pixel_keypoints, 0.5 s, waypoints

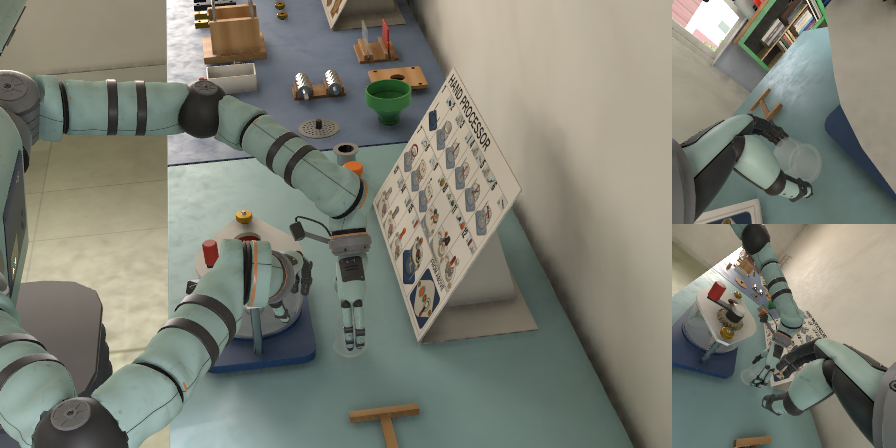R -59 103 1447, 14 67 73, 36 -72 60, 36, tips 12 15 105, 20 63 105, 5 64 106. L 22 158 1661, 4 83 55, -16 -54 83, 62, tips 13 -2 105, 20 -77 106, 6 -76 105. Base. Camera 1082, -4 -84 -55

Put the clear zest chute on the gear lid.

R439525500446640499464588501t500500500i500499500m500500500 L511559500510633496517673504t500493500i500505500m500510500 B500500500
